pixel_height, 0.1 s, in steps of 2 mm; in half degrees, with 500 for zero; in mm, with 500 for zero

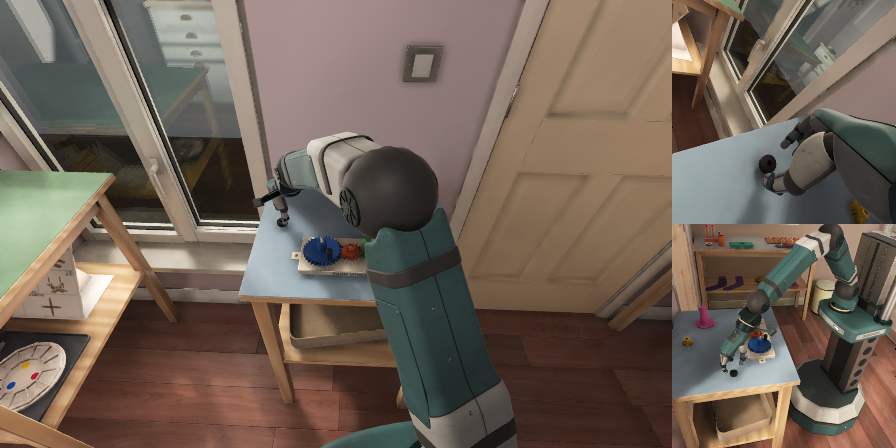R -146 591 644, 0 100 0, -44 0 90, 29, tips 15 17 124, 15 77 125, 6 44 74. Camera 1436, 0 70 71, 100 0 0

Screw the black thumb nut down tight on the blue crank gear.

R281217414500500500494t500505500i500495500m500499500
